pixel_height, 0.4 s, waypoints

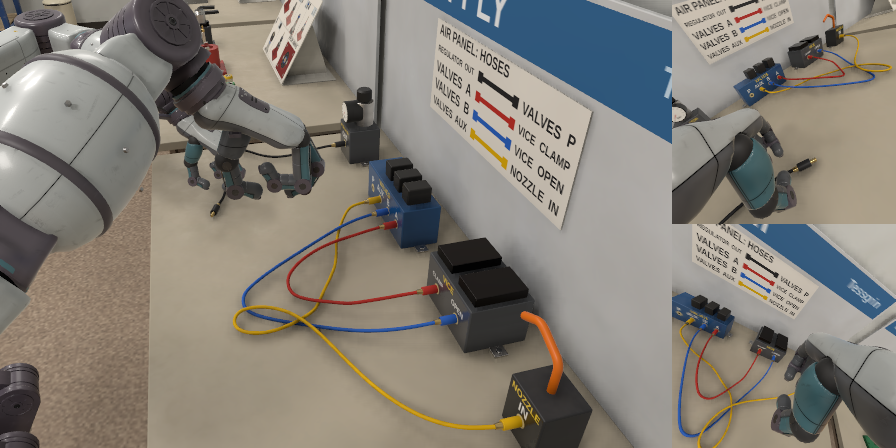R -87 393 638, 0 100 0, 100 0 7, 14, tips 24 34 133, 26 82 135, 8 54 93. L -273 638 1078, -1 99 -17, -99 1 13, 14, tips 24 -34 133, 26 -82 135, 9 -54 93. Base. Camera 678, 0 56 83, 100 1 0

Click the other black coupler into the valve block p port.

R273198285500500500501t500500500i500500500m500500500 L214208004500499501501t500500500i500501500m500500500 B500500500
